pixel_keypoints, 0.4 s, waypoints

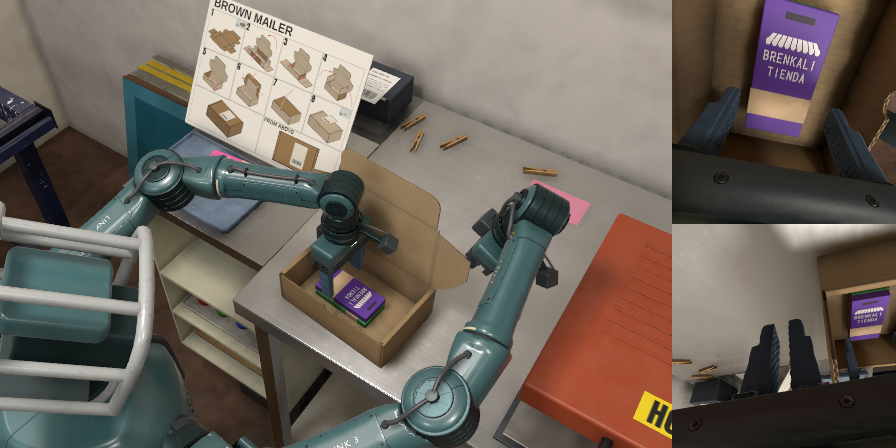R 231 55 1123, -24 35 91, -67 62 -41, 10. L 12 93 1221, 1 67 75, -64 58 -51, 72. Base. Camera 1041, 0 -66 -75

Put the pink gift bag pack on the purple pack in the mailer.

R672512500 L475463487460557487493510488 B500500500
